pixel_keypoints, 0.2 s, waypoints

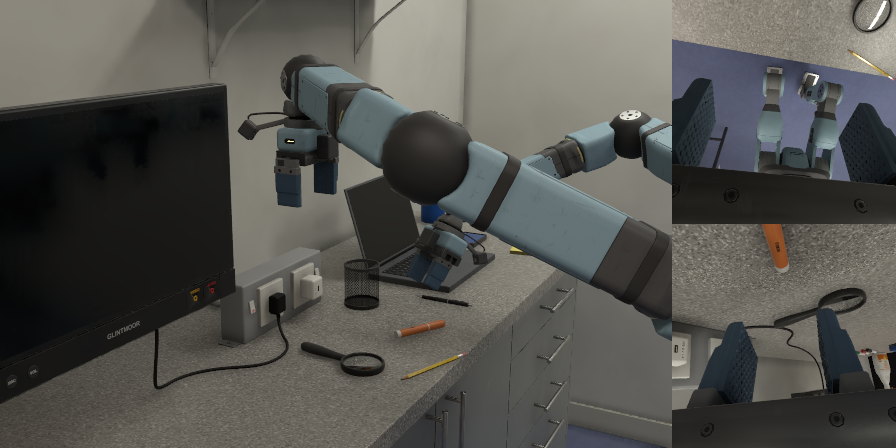R 182 111 1682, -46 88 -6, 51 21 -84, 47. L -44 -50 1275, 1 97 25, 51 -22 83, 94. Camera 648, -1 -97 -25

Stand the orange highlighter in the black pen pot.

R613507501577578501596590501 L470337500
